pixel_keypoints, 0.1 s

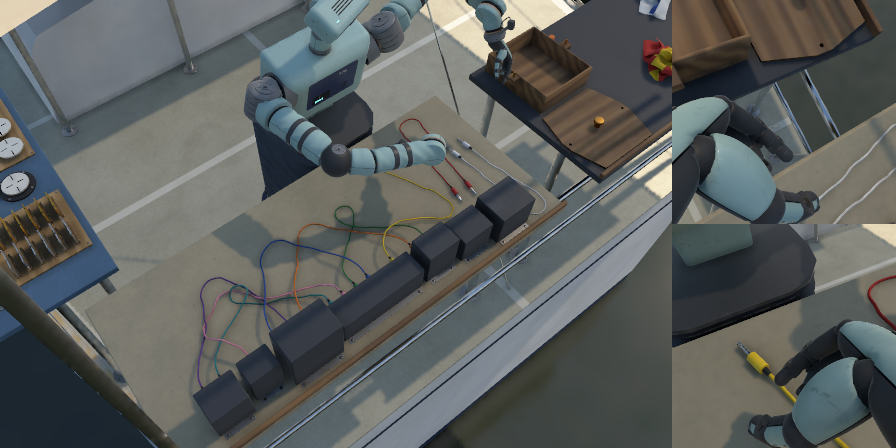R 147 -191 1968, -72 52 47, 6 -63 78, 18, tips 13 18 104, 13 61 105, 6 36 63. L 507 -449 1942, -17 99 -4, -67 -14 -73, 18, tips 13 -18 104, 13 -61 105, 5 -36 63. Base. Camera 1628, -3 -54 -84

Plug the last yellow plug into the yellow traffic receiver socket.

R574380500544411507545401505t500500500i500501500m500500500 L669224500661279502664283498t500500500i500500500m500500500 B500500500
